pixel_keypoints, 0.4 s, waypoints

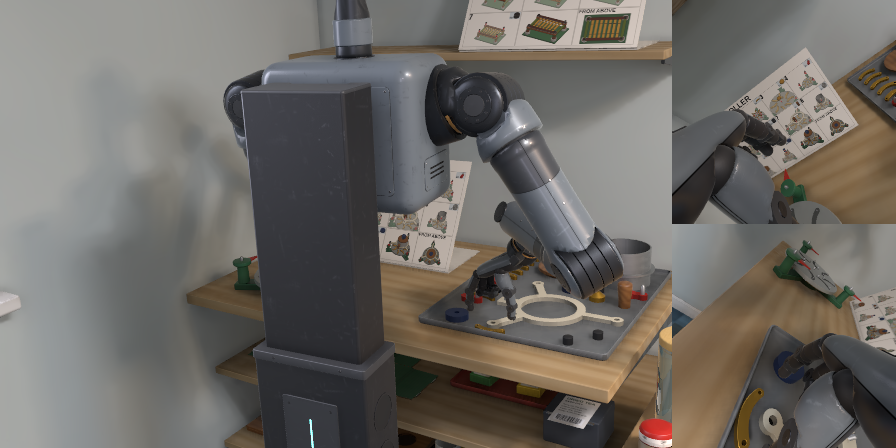R 332 179 1691, 5 96 29, -73 -16 66, 53, tips 17 -1 124, 28 93 125, 6 44 75, -13 40 67. L 14 -149 1842, 7 96 28, -50 28 -82, 96, tips 17 13 122, 29 -106 123, 6 -107 125, -18 -107 121. Base. Camera 1530, -7 -96 -29

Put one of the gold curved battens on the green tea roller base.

R652560499668645498636634500t500500500i500500500m500500500r500500500 L502326500
